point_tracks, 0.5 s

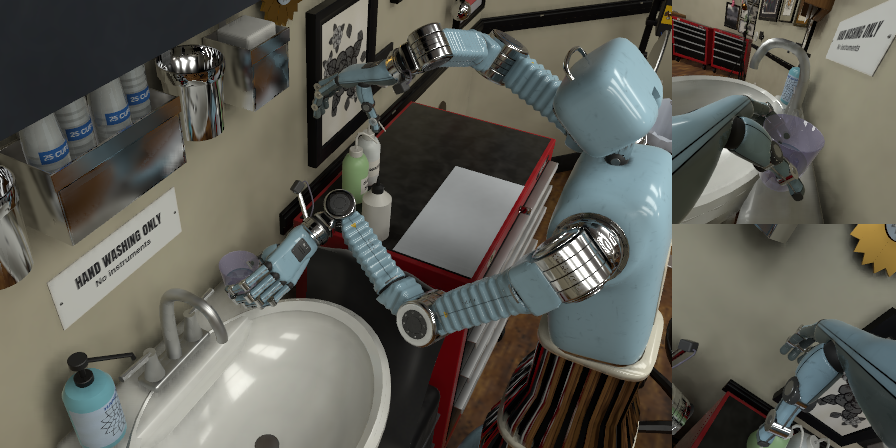R 22 -220 1365, -1 78 62, -87 -31 38, 108, tips 16 23 126, 25 155 127, 7 155 127, -11 156 122, -28 156 103. L -190 107 1334, -80 29 52, 27 -60 76, 71, tips 16 -44 128, 25 -132 127, 6 -131 127, -11 -127 122, -28 -128 107. Camera 988, 1 -78 -62
0: (347.0, 63.0, 1.290)
1: (373.4, 124.8, 1.341)
2: (319.2, 109.5, 1.389)
3: (0.016, 0.023, 0.126)
4: (0.025, 0.155, 0.127)
5: (0.007, 0.155, 0.127)
6: (-0.011, 0.156, 0.122)
7: (-0.028, 0.156, 0.103)
10: (286.4, 260.2, 1.272)
11: (249.4, 261.4, 1.369)
12: (232.5, 291.0, 1.300)
13: (0.016, -0.044, 0.128)
14: (0.025, -0.132, 0.127)
15: (0.006, -0.131, 0.127)
16: (-0.011, -0.127, 0.122)
17: (-0.028, -0.128, 0.107)

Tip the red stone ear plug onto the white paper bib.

0: (347.1, 63.2, 1.289)
1: (373.4, 125.0, 1.340)
2: (319.2, 109.6, 1.388)
10: (304.9, 277.8, 1.182)
11: (273.0, 278.0, 1.288)
12: (251.5, 302.2, 1.235)
13: (0.016, -0.051, 0.129)
14: (0.024, -0.124, 0.127)
15: (0.007, -0.127, 0.127)
16: (-0.011, -0.125, 0.122)
